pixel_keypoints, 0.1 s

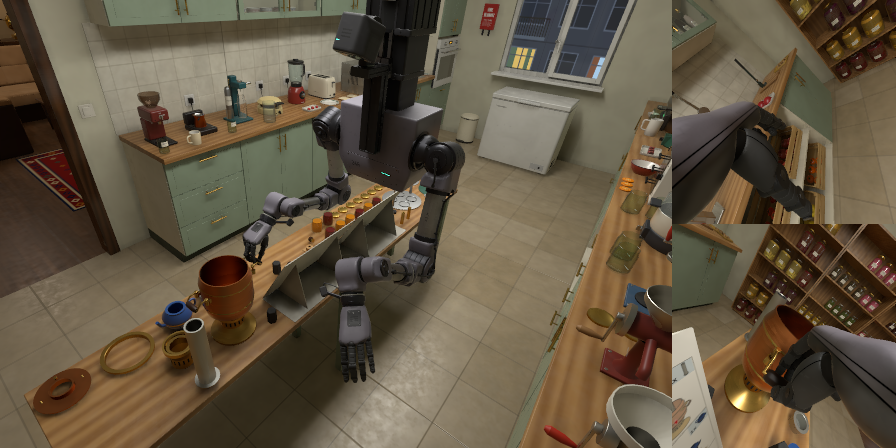R -296 130 1345, -15 91 39, -55 25 -80, 14, tips 16 31 124, 22 61 126, 5 60 125, -12 43 56, -28 40 51. L 41 345 923, 14 91 38, 11 -40 91, 96, tips 15 12 123, 26 -105 124, 5 -106 125, -16 -106 122, -40 -102 103. Base. Camera 1117, 4 -83 -55

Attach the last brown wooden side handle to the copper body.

R422509502422550498419553506t502516495i499491497m500493497r500500500l500500500 L509643500516676500514726500 B500500500
